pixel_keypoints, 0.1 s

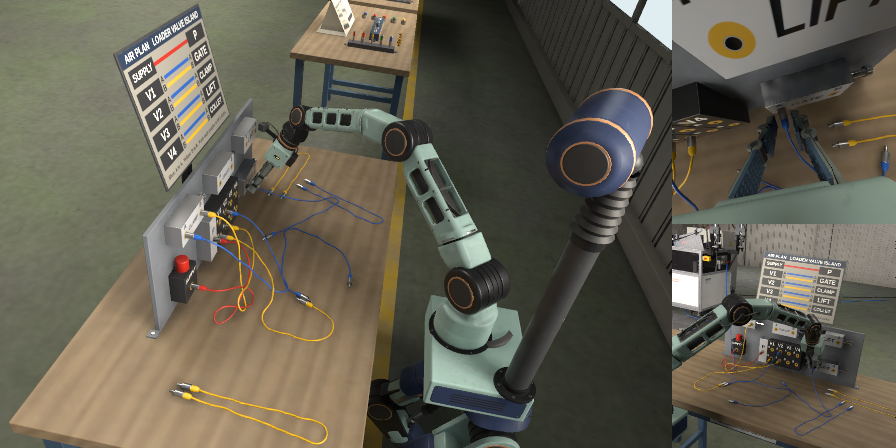R -246 -124 1572, -58 60 56, 19 -57 80, 27. Base. Camera 955, 11 -80 -59

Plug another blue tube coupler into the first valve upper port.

R446392490423437490427425491 B500500500
